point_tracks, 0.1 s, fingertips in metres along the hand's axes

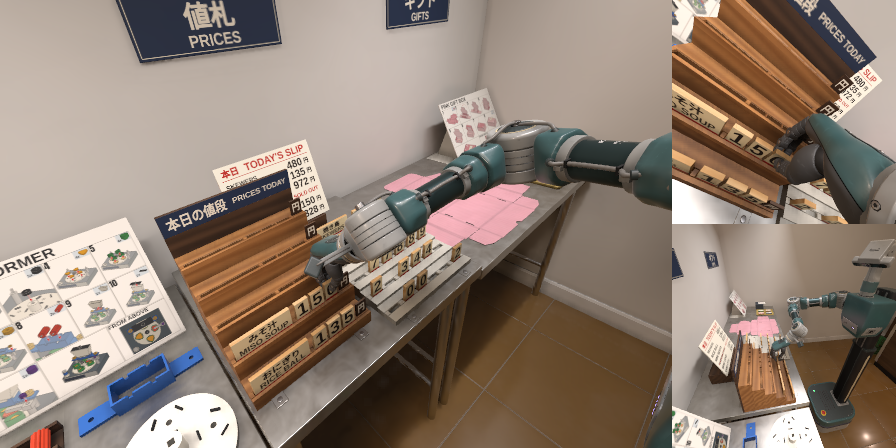R -13 121 633, 3 79 61, -63 -46 63, 3, tips 15 37 124, 24 55 125, 6 56 125, -10 42 56, -22 42 51. Base. Camera 519, -9 -84 -54
0: (325.6, 237.5, 0.559)
1: (332.0, 285.3, 0.625)
2: (325.1, 278.9, 0.640)
3 thumb: (0.015, 0.037, 0.124)
4 index: (0.024, 0.055, 0.125)
5 middle: (0.006, 0.056, 0.125)
6 ring: (-0.010, 0.042, 0.056)
7 little: (-0.022, 0.042, 0.051)
base: (0.000, 0.000, 0.000)

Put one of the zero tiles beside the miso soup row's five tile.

0: (325.8, 239.0, 0.562)
1: (331.6, 286.1, 0.629)
2: (325.6, 280.4, 0.641)
3 thumb: (0.017, 0.053, 0.118)
4 index: (0.022, 0.046, 0.122)
5 middle: (0.006, 0.048, 0.122)
6 ring: (-0.010, 0.043, 0.056)
7 little: (-0.021, 0.041, 0.051)
